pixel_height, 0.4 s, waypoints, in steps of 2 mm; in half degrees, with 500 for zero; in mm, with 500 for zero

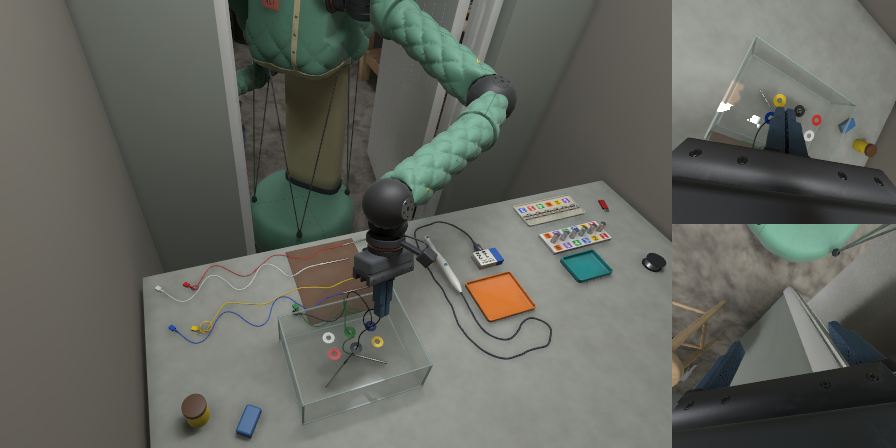R -343 1004 1346, 4 99 -16, 97 -8 -22, 110. L 130 699 450, 4 89 -44, -81 -23 -54, 2. Camera 1678, 5 72 69, 100 -6 0

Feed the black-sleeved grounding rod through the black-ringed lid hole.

R227143337 L369325472503496492503
